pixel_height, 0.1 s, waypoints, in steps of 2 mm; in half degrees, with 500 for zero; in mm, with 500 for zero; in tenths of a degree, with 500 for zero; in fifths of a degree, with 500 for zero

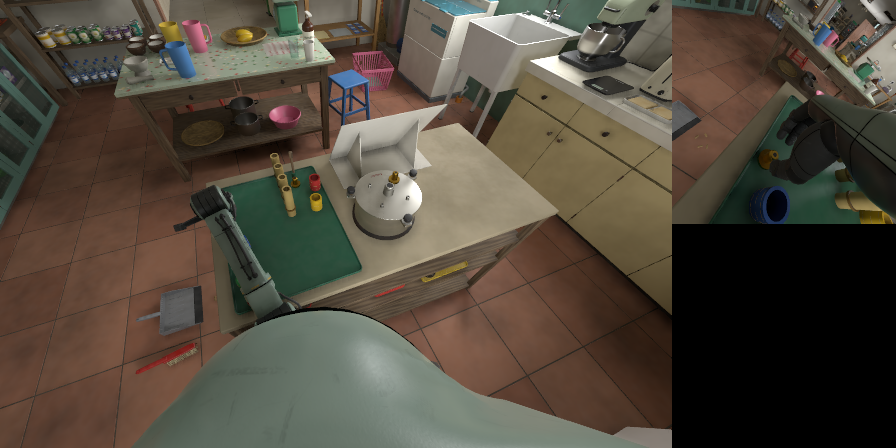R -368 691 499, 0 100 0, -42 1 91, 38, tips 19 28 149, 31 85 150, 8 85 150, -13 48 79. Base. Head -9 54. Camera 1544, 0 81 59, 100 0 0

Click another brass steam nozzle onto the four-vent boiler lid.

R227226422500500500492t500505500i500496500m500495500r500500499 B500500500 E504500
